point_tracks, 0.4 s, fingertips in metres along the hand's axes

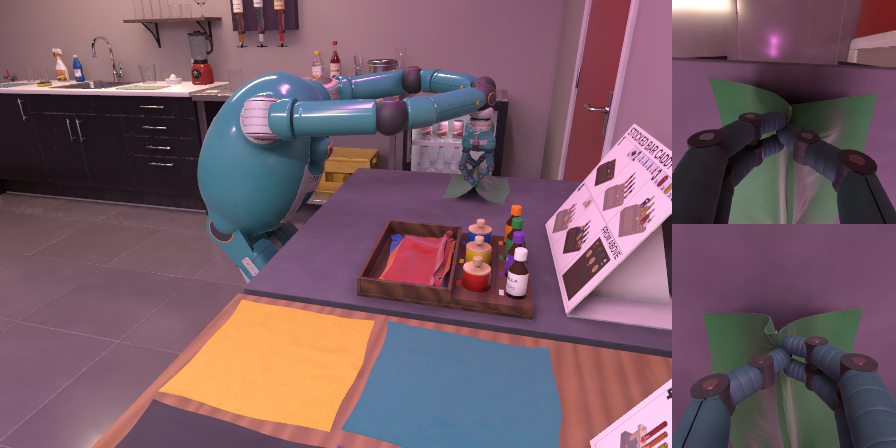R 407 -131 1403, 2 92 39, -95 -11 30, 0, tips 0 -4 143, 12 6 145, -12 6 145. L 460 -203 1571, 2 92 38, 95 10 -29, 0, tips 0 4 143, 12 -7 144, -12 -7 146. Base. Camera 485, -2 -92 -38
0: (477.9, 137.7, 1.356)
1: (477.6, 178.6, 1.400)
2: (470.5, 178.0, 1.406)
3 thumb: (0.000, -0.004, 0.143)
4 index: (0.012, 0.006, 0.145)
5 middle: (-0.012, 0.006, 0.145)
10: (479.0, 124.4, 1.526)
11: (478.6, 161.3, 1.568)
12: (472.3, 160.9, 1.574)
13 thumb: (0.000, 0.004, 0.143)
14 index: (0.012, -0.007, 0.144)
15 middle: (-0.012, -0.007, 0.146)
base: (0.000, 0.000, 0.000)

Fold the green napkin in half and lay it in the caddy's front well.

0: (478.2, 135.5, 1.354)
1: (477.8, 176.6, 1.397)
2: (470.7, 176.0, 1.403)
3 thumb: (0.000, 0.009, 0.136)
4 index: (0.012, -0.005, 0.140)
5 middle: (-0.012, -0.006, 0.140)
10: (479.3, 122.7, 1.523)
11: (478.8, 159.7, 1.566)
12: (472.5, 159.3, 1.572)
13 thumb: (0.000, -0.009, 0.136)
14 index: (0.012, 0.000, 0.141)
15 middle: (-0.012, 0.006, 0.140)
